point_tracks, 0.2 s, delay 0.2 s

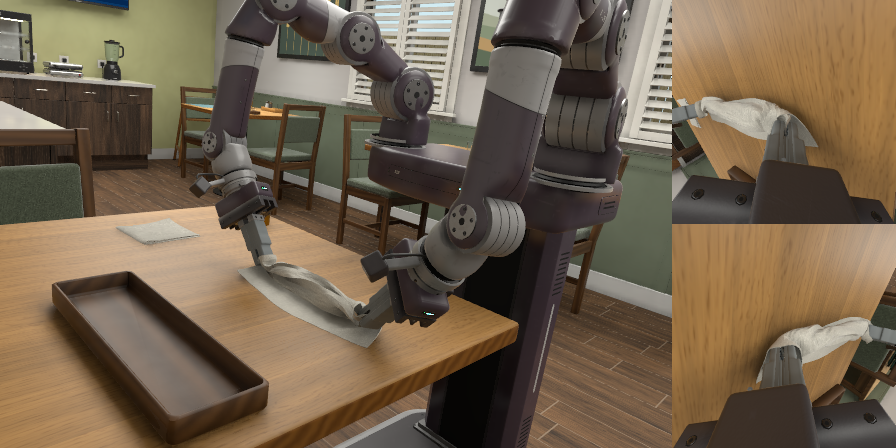R -124 56 897, 35 90 -26, 81 -43 -40, 3. L 49 126 710, -49 56 67, 11 80 -59, 3. Base. Camera 332, 10 -96 -26
0: (240.9, 193.6, 0.927)
1: (257.3, 258.5, 0.901)
2: (267.3, 253.1, 0.892)
10: (425.4, 271.8, 0.631)
11: (372.8, 323.6, 0.704)
12: (370.3, 308.4, 0.717)
base: (0.000, 0.000, 0.000)

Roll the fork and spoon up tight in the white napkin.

0: (236.3, 194.9, 0.927)
1: (256.1, 259.3, 0.906)
2: (258.4, 255.3, 0.887)
10: (424.2, 275.1, 0.624)
11: (375.3, 326.4, 0.701)
12: (364.8, 313.8, 0.705)
